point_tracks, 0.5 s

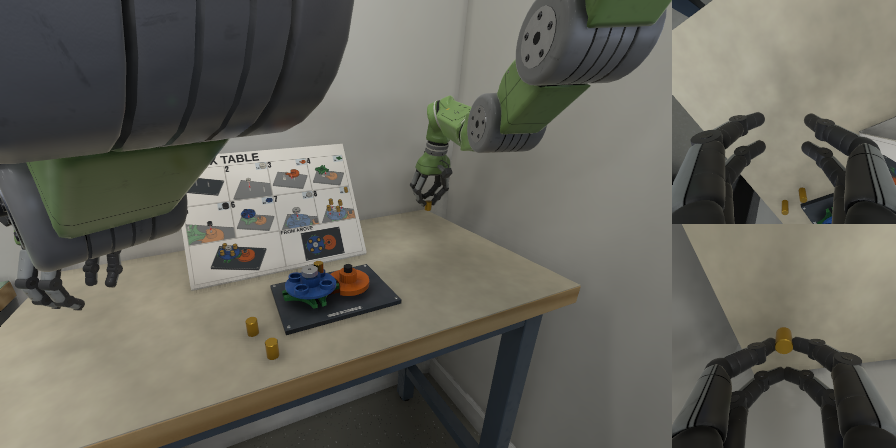R 276 -77 948, -2 83 56, -98 10 -19, 13, tips 18 -14 145, 18 15 145, -18 4 142, -18 -5 142. L -393 102 483, 3 93 37, 14 -37 92, 43, tips 18 30 146, 18 -30 146, -18 -30 146, -18 30 146. Base. Camera 1183, -3 -93 -37
0: (432.8, 161.1, 0.880)
1: (430.0, 197.5, 0.951)
2: (420.0, 198.4, 0.944)
3: (0.018, -0.014, 0.145)
4: (0.018, 0.015, 0.145)
5: (-0.018, 0.004, 0.142)
6: (-0.018, -0.005, 0.142)
10: (54.6, 216.3, 0.439)
11: (99.8, 277.6, 0.512)
12: (63.7, 300.5, 0.454)
13: (0.018, 0.030, 0.146)
14: (0.018, -0.030, 0.146)
15: (-0.018, -0.030, 0.146)
16: (-0.018, 0.030, 0.146)
base: (0.000, 0.000, 0.000)

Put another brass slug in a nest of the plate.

0: (406.3, 163.3, 0.789)
1: (401.4, 203.8, 0.857)
2: (395.4, 204.9, 0.850)
3: (0.018, 0.011, 0.132)
4: (0.018, -0.022, 0.124)
5: (-0.018, -0.020, 0.126)
6: (-0.018, 0.019, 0.126)
10: (53.8, 216.7, 0.438)
11: (99.4, 277.8, 0.512)
12: (62.8, 301.0, 0.453)
14: (0.018, -0.030, 0.147)
15: (-0.018, -0.030, 0.147)
16: (-0.018, 0.030, 0.147)
